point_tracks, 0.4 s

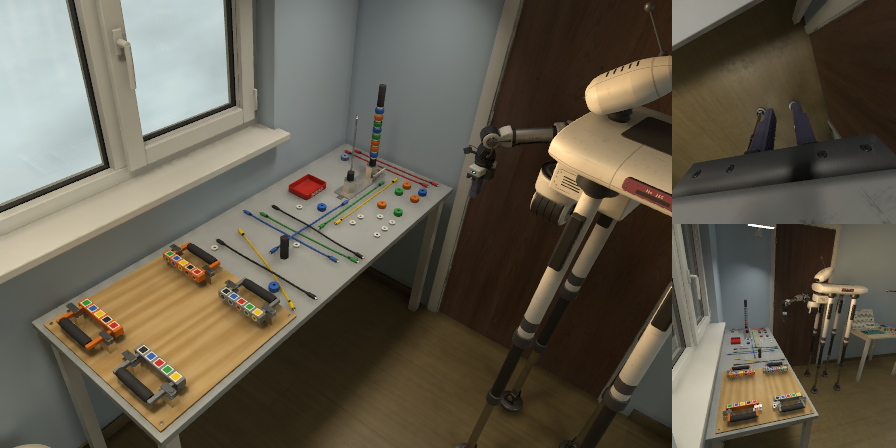R 511 -116 1900, -7 80 59, 71 -38 59, 24. Base. Camera 1155, 7 -80 -60
0: (482.4, 162.9, 1.829)
1: (471.2, 193.5, 1.887)
2: (477.9, 189.3, 1.913)
base: (0.000, 0.000, 0.000)

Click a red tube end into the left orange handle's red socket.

0: (481.9, 163.0, 1.829)
1: (470.8, 193.6, 1.888)
2: (477.5, 189.5, 1.914)
base: (0.083, 0.022, 0.146)
